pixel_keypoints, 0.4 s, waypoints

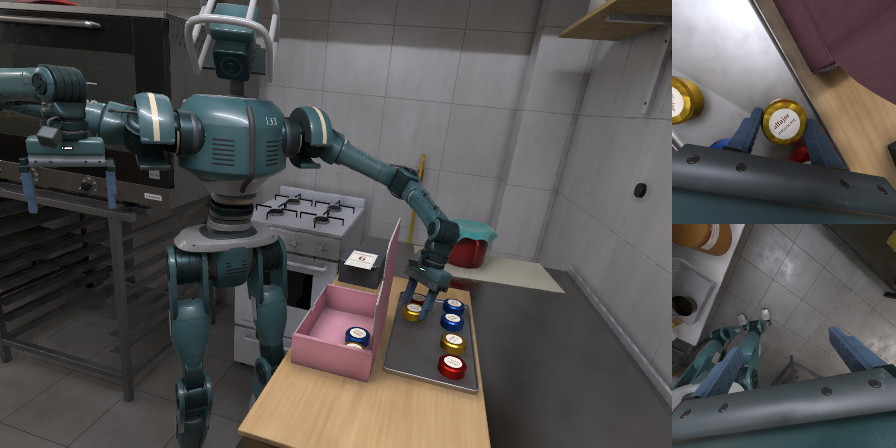R -485 -37 721, -10 95 31, -85 8 -52, 110. L 199 215 983, -30 94 16, -51 -30 81, 54. Base. Camera 529, 10 -95 -31

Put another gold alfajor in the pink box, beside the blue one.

R232371500 L579506550557564534577578553 B500500500
